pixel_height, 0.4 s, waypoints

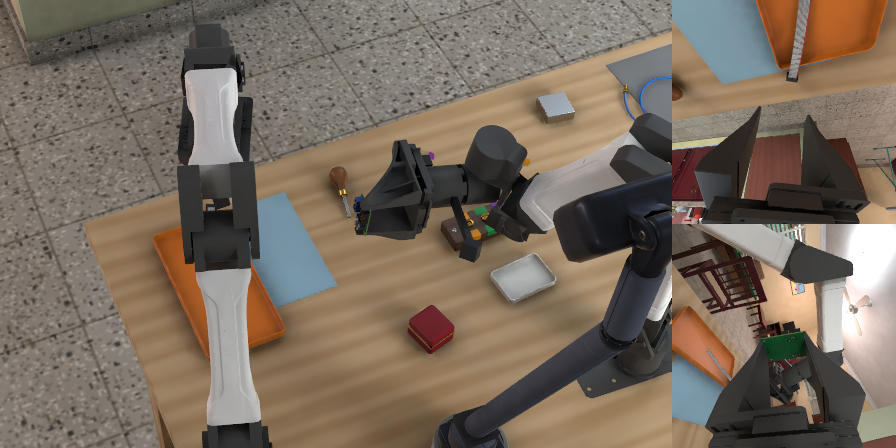R 72 1139 916, -97 -11 -23, 10 -99 7, 44. L -145 1275 1106, -3 95 30, -100 -4 1, 52. Camera 1371, 2 78 62, 100 -3 0

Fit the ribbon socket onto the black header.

R366217232500500500490 L213181076498498500499
